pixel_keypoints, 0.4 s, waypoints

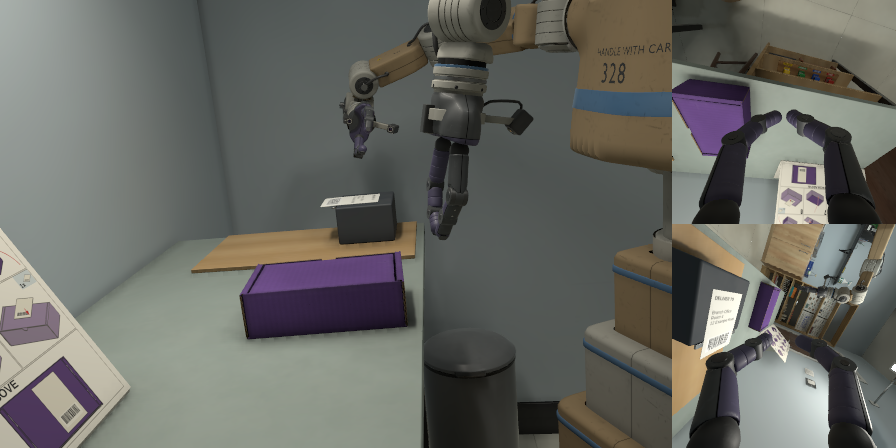R 60 -176 1304, 3 43 -90, 21 -88 -42, 26, tips 0 -22 146, 0 21 147. L 121 0 732, -10 97 21, 13 22 -97, 4, tips 0 11 146, 0 -10 146. Base. Camera 344, -11 -96 -24

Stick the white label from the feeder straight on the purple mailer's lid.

R524346500524389501530353499t500500500i500500500 L617342500606503496599495502t500499500i500499500 B474406624
